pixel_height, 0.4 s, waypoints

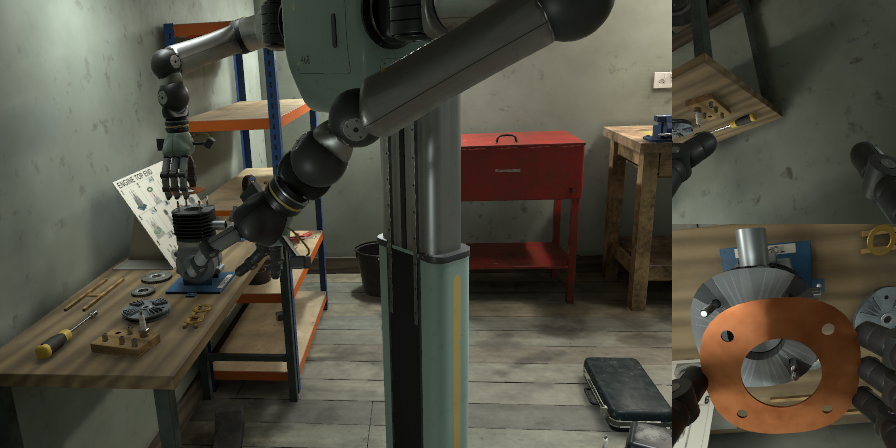R -408 323 1572, 0 100 -1, -14 -1 -99, 93, tips 0 -58 145, 23 51 147, 0 53 146, -23 51 146. L -187 303 870, -68 71 20, -53 -28 -80, 85, tips 0 52 145, 23 -103 129, 0 -51 147, -23 -102 129. Base. Camera 596, -1 27 96, 100 5 0

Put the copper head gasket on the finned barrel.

R187188269500499500486t500510501i500495500m500493500r500496500 L219268293500500500501t500501500i500500500m500500500r500501500 B500500500
